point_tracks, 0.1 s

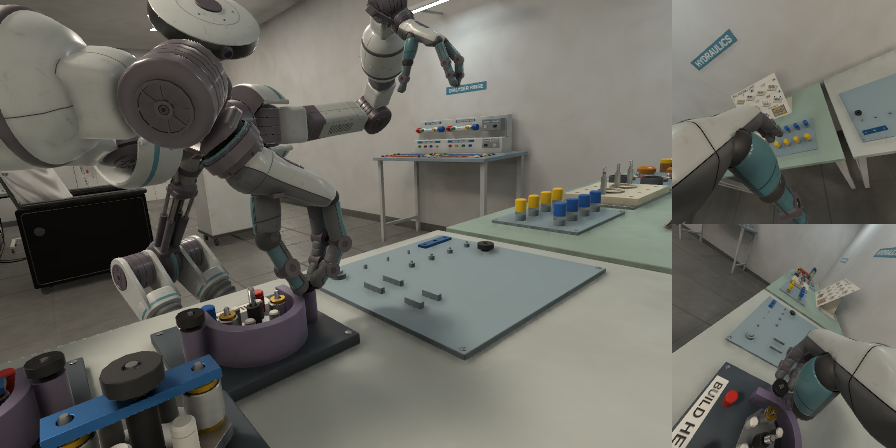R -40 64 500, 10 96 24, 83 -22 51, 10, tips 6 43 150, 35 79 155, 8 69 151. L 240 -370 1045, 8 97 23, -83 -6 55, 119, tips 22 14 152, 30 -130 154, 6 -130 154. Camera 241, -7 -97 -23
0: (291.3, 179.2, 0.471)
1: (293.0, 277.3, 0.492)
2: (313.7, 270.7, 0.507)
3: (0.006, 0.043, 0.150)
4: (0.035, 0.079, 0.155)
5: (0.008, 0.069, 0.151)
10: (425.3, 32.6, 1.018)
11: (401.9, 85.3, 1.083)
12: (452.7, 78.3, 1.007)
13: (0.022, 0.014, 0.152)
14: (0.030, -0.130, 0.154)
15: (0.006, -0.130, 0.154)

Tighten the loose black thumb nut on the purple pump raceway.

0: (289.5, 178.2, 0.475)
1: (290.9, 275.8, 0.495)
2: (311.7, 269.3, 0.511)
3: (0.008, 0.043, 0.150)
4: (0.035, 0.078, 0.155)
5: (0.008, 0.070, 0.151)
10: (424.8, 32.5, 1.019)
11: (401.6, 85.2, 1.084)
12: (452.3, 78.2, 1.008)
